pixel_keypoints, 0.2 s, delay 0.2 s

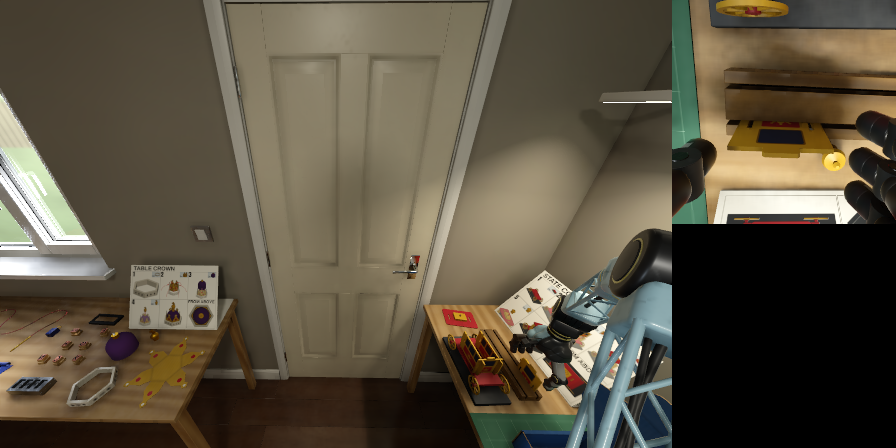R 718 511 810, 0 87 49, 2 -49 87, 101, tips 0 -64 176, 30 61 178, 0 61 178, -30 61 178. Base. Camera 941, 0 -88 -47

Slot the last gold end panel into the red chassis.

R708687514708745508681688517t500500500i500500500m500500500r500500500 B500500500
